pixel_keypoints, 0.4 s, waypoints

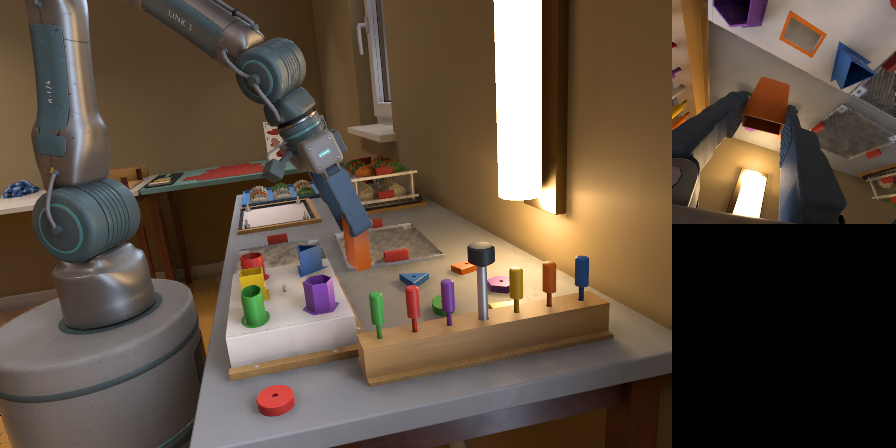R 19 -6 740, 44 83 35, -33 -21 92, 44. Base. Camera 336, -11 -96 -26

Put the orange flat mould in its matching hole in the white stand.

R435400508473510501469496496 B500500500
